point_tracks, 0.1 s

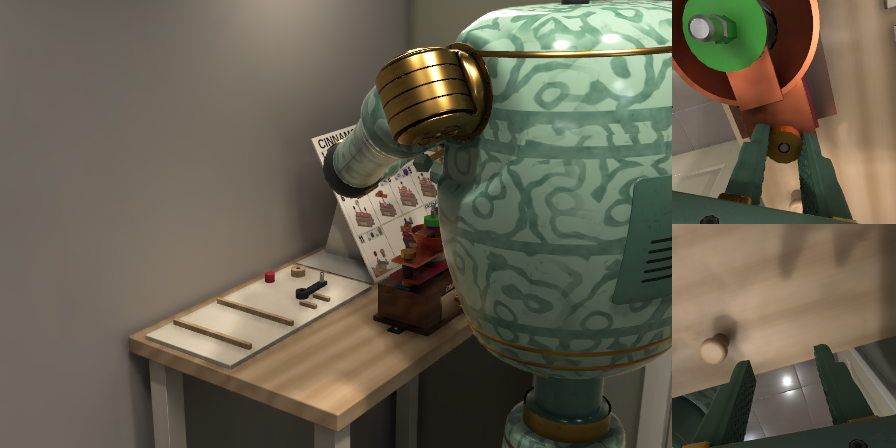R 384 -32 1909, 0 94 33, 65 -25 72, 46. L 215 4 1728, 0 95 32, -41 -29 86, 23. Base. Camera 697, 0 -95 -32
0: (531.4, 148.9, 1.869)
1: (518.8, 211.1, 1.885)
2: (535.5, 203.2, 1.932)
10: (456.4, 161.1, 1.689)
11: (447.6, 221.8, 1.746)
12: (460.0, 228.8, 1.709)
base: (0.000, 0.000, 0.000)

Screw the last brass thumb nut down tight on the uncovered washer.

0: (531.2, 148.9, 1.868)
1: (518.6, 211.1, 1.885)
2: (535.4, 203.2, 1.932)
10: (455.9, 160.7, 1.690)
11: (452.8, 223.1, 1.737)
12: (453.5, 226.7, 1.718)
